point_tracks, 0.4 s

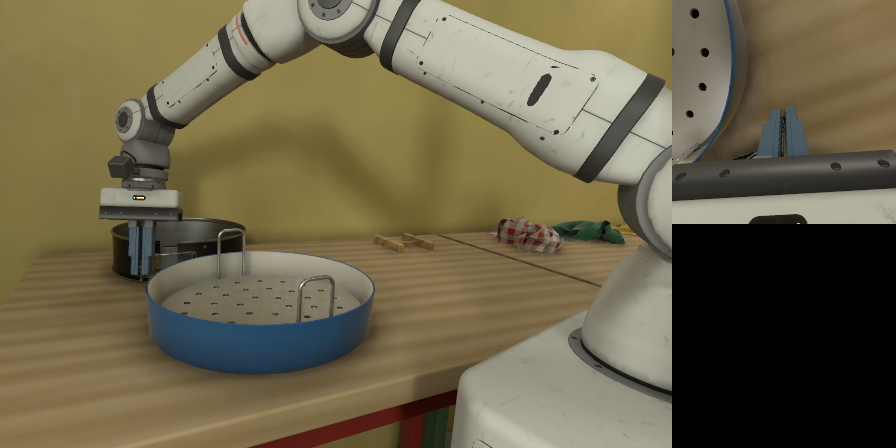R -305 67 640, -2 100 -3, -98 -2 -18, 4. Camera 249, 6 -98 -18
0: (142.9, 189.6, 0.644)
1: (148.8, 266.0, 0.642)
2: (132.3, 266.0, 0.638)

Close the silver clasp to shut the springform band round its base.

0: (136.5, 190.7, 0.643)
1: (140.6, 267.3, 0.640)
2: (127.7, 267.1, 0.640)
